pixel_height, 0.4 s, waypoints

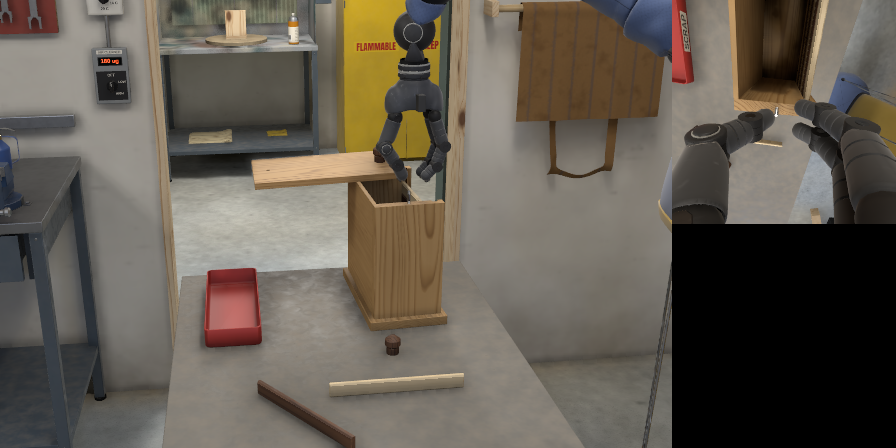R 144 474 1612, 1 100 -2, 97 -1 23, 22, tips 0 -23 177, 15 22 178, -15 21 178. Base. Camera 797, 0 34 94, 100 1 0

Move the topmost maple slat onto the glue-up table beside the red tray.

R420174287501506499500t500499500i500500500m500500500 B500500500
